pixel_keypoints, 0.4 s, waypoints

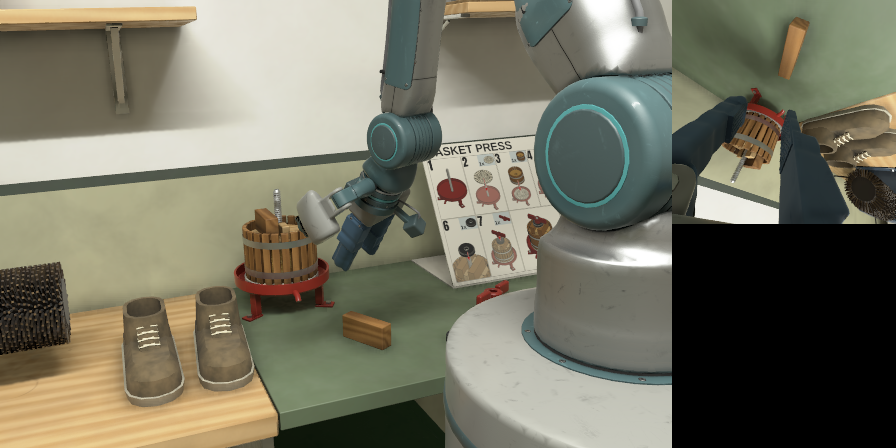R 14 54 1010, -31 68 67, -67 34 -66, 46. Base. Camera 470, -4 -96 -26

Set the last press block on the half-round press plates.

R580516488562596476537614472 B500500500
